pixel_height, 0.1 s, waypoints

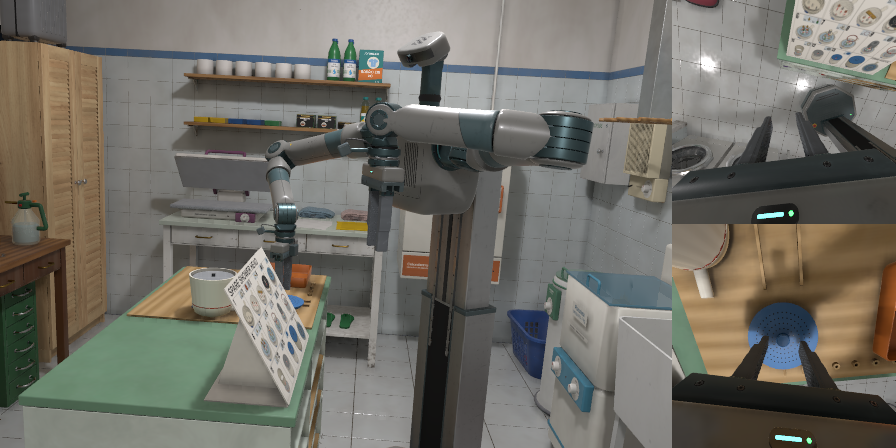R -150 577 1869, 0 100 0, 31 0 95, 57. L 102 256 1194, -1 100 0, -28 0 96, 44. Base. Camera 640, 1 18 98, 100 -5 0

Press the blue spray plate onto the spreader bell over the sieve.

R281293044500500500496 L376242383 B500499500
